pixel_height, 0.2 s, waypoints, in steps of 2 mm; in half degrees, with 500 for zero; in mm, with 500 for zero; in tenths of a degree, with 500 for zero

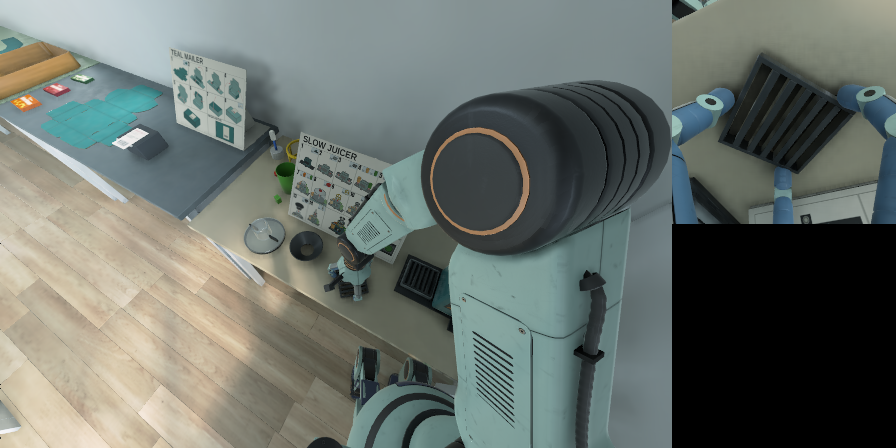R 50 684 226, 0 100 -1, -19 1 98, 96, tips 0 -54 147, 50 28 147, -50 27 147. Base. Camera 1462, 0 85 53, 100 0 0

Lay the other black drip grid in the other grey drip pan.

R351279389500500500482t500510499i481491499m519491498 B500500500
